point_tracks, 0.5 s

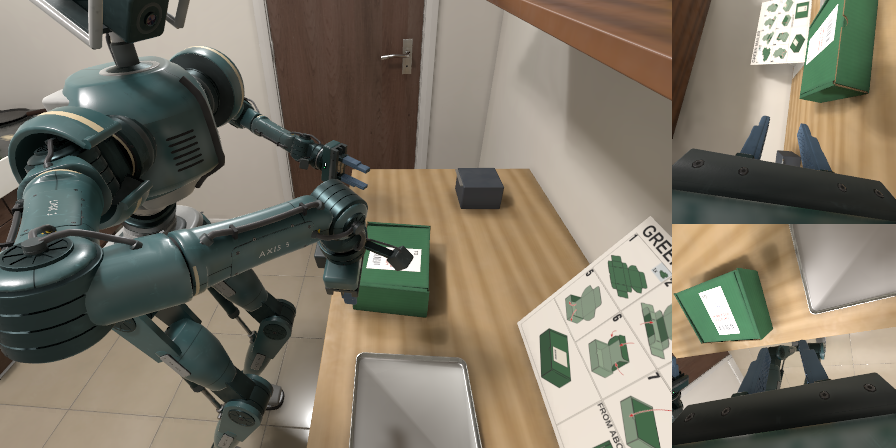R 28 103 661, 13 58 80, -17 81 -56, 40. L 70 -120 1010, 79 44 -43, -7 77 64, 40. Base. Camera 1417, -6 -82 -57
0: (343.7, 246.0, 0.564)
1: (353.9, 268.4, 0.678)
2: (348.9, 300.2, 0.644)
10: (326.1, 159.4, 1.062)
11: (360.9, 186.0, 1.029)
12: (363.6, 166.5, 0.991)
base: (0.000, 0.000, 0.000)

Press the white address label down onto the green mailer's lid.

done
